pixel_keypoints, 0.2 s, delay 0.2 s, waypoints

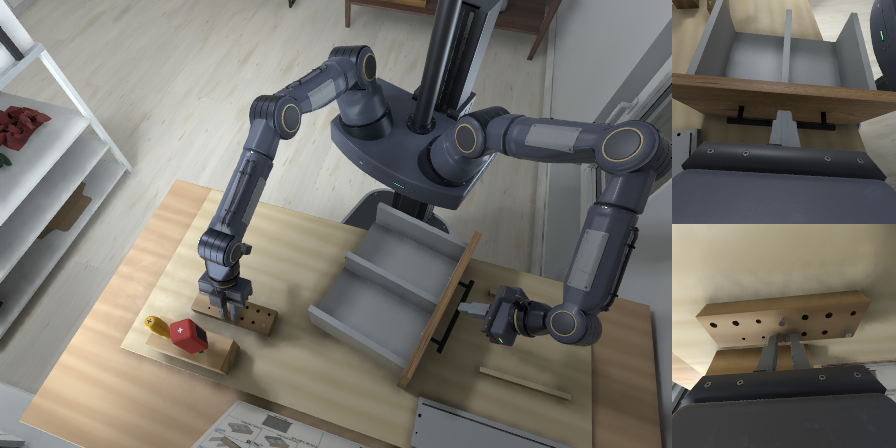R -261 217 957, -9 76 65, 95 26 -17, 18. L 286 188 866, -58 5 82, 53 -74 42, 0. Base. Camera 988, -2 -51 -86

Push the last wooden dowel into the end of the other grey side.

R389582502389628500397632503 L679636499629619500626631500 B500500500
